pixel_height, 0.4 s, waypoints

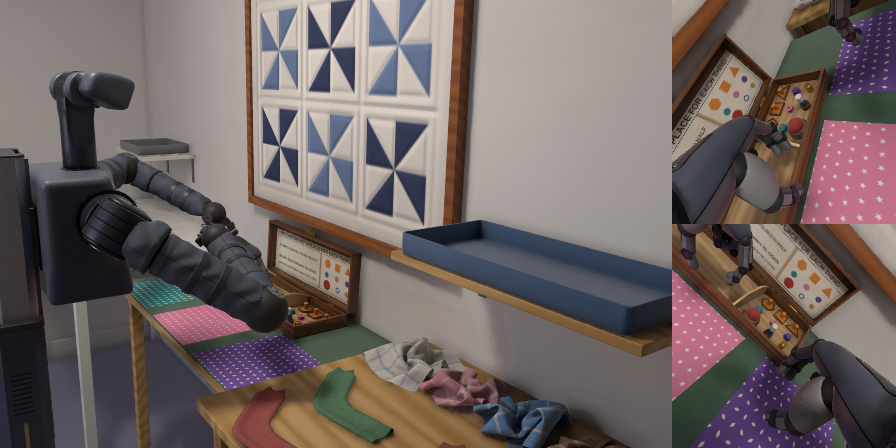R -217 586 1580, 0 100 0, 73 0 68, 44, tips 15 17 125, 24 76 125, 6 76 125, -10 40 67, -21 39 60. L -257 603 1812, 0 100 1, -97 0 23, 44, tips 15 -17 124, 24 -76 125, 7 -77 125, -10 -40 66, -22 -39 59. Base. Camera 705, 0 23 97, 100 -1 0

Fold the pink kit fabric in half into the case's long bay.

R237305098500521499499t500500500i500500500m500500500r500500500l500500500 L222283099499450499501t500501500i500499500m500500500r500500500l500500500 B500500501
